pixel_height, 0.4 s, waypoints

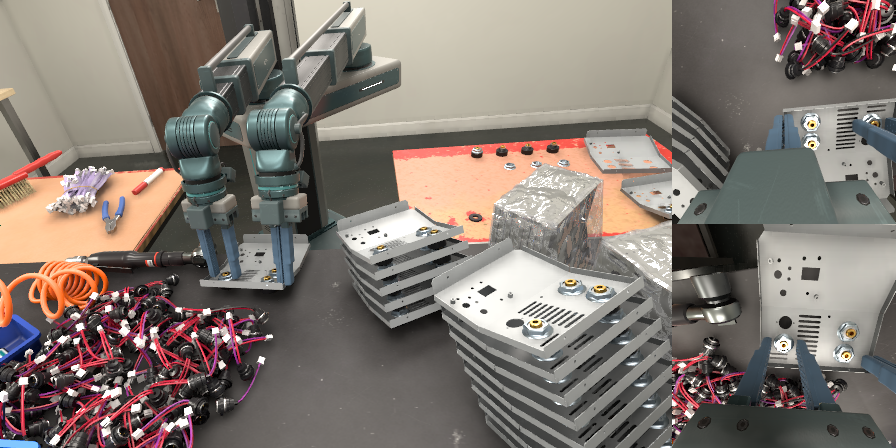R -243 467 559, 0 98 -19, 96 -5 -27, 33. L -128 455 516, -4 93 -36, -97 5 24, 1. Camera 502, -5 57 82, 100 10 0

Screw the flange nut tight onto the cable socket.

R224269035501402519500 L285276047500500500499
